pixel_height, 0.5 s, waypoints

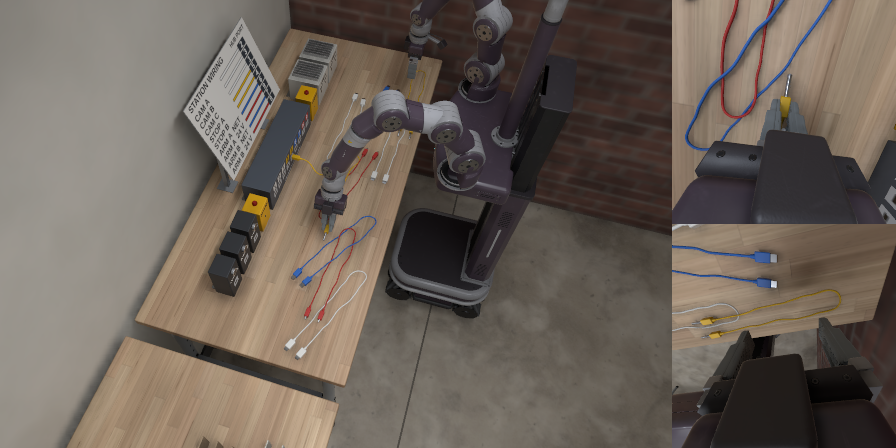R 290 1416 1560, 0 100 0, 29 0 96, 94. L -25 1520 933, -10 94 -33, -96 -1 27, 13. Base. Camera 1551, 0 85 53, 100 0 0

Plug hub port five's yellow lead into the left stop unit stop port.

R414065135500500500500 L321217075500548500487 B500500500
